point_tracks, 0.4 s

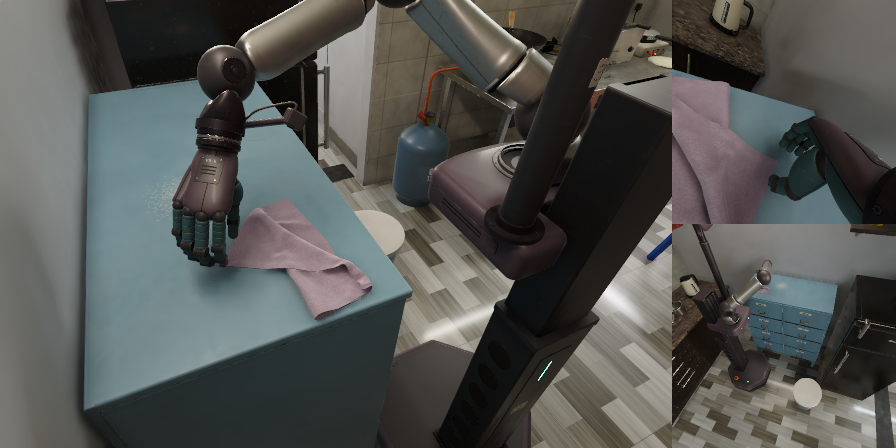R -162 30 593, -6 76 64, -14 63 -76, 44, tips 15 17 124, 21 76 125, 4 76 125, -12 77 122, -27 79 109. Camera 1575, 2 -75 -66
0: (214.0, 174.8, 0.517)
1: (232.2, 229.4, 0.618)
2: (216.9, 258.6, 0.569)
3: (0.015, 0.017, 0.124)
4: (0.021, 0.076, 0.125)
5: (0.004, 0.076, 0.125)
6: (-0.012, 0.077, 0.122)
7: (-0.027, 0.079, 0.109)

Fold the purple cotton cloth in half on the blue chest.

0: (219.5, 184.6, 0.528)
1: (234.9, 238.6, 0.626)
2: (223.9, 263.5, 0.584)
3: (0.015, 0.022, 0.124)
4: (0.021, 0.071, 0.125)
5: (0.004, 0.071, 0.125)
6: (-0.012, 0.072, 0.122)
7: (-0.027, 0.075, 0.109)
